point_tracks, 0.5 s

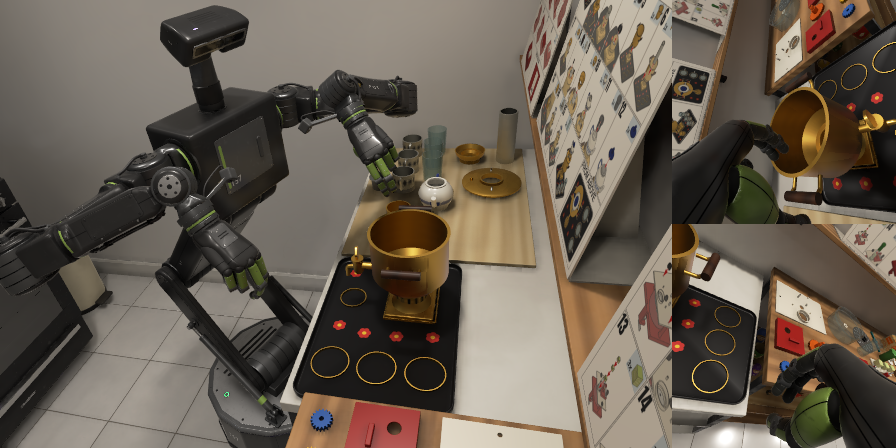R -157 114 886, 11 82 57, 81 26 -53, 18, tips 15 30 124, 23 63 126, 6 63 125, -10 40 66, -21 39 60. L 103 -97 1089, 44 69 57, -26 -52 82, 70, tips 15 -5 124, 23 -90 125, 6 -90 125, -10 -40 66, -21 -40 59. Base. Camera 827, -12 -82 -56
0: (233.4, 232.6, 0.818)
1: (241.3, 282.3, 0.896)
2: (256.0, 289.0, 0.876)
3: (0.015, 0.030, 0.124)
4: (0.023, 0.063, 0.126)
5: (0.006, 0.063, 0.125)
6: (-0.010, 0.040, 0.066)
7: (-0.021, 0.039, 0.060)
10: (358.9, 137.0, 1.020)
11: (374.4, 170.9, 1.126)
12: (387.8, 188.7, 1.052)
13: (0.015, -0.005, 0.124)
14: (0.023, -0.090, 0.125)
15: (0.006, -0.090, 0.125)
16: (-0.010, -0.040, 0.066)
17: (-0.021, -0.040, 0.059)
base: (0.000, 0.000, 0.000)

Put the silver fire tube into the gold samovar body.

0: (233.1, 232.8, 0.817)
1: (241.0, 282.5, 0.896)
2: (255.8, 289.3, 0.876)
10: (399.6, 118.3, 1.094)
11: (398.4, 154.2, 1.204)
12: (424.1, 166.3, 1.138)
13: (0.015, -0.004, 0.124)
16: (-0.010, -0.040, 0.067)
